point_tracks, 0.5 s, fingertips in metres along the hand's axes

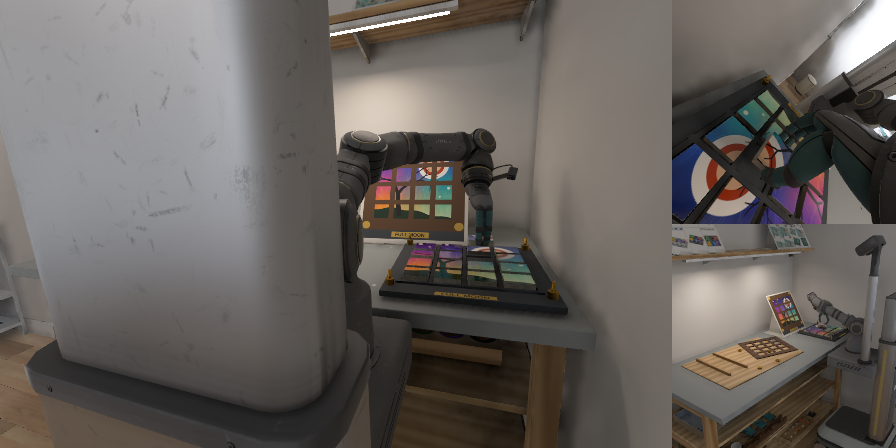R 314 27 713, 6 97 22, -34 23 -91, 43, tips 13 11 104, 18 66 105, 4 67 105. Base. Camera 273, -6 -97 -22
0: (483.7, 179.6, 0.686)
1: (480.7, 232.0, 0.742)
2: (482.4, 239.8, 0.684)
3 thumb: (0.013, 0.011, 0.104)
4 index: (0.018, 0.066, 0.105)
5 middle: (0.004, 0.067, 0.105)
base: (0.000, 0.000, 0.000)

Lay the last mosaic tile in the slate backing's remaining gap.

0: (482.7, 198.8, 0.697)
1: (480.1, 250.0, 0.746)
2: (481.1, 257.0, 0.702)
3 thumb: (0.014, 0.023, 0.103)
4 index: (0.018, 0.059, 0.104)
5 middle: (0.004, 0.061, 0.104)
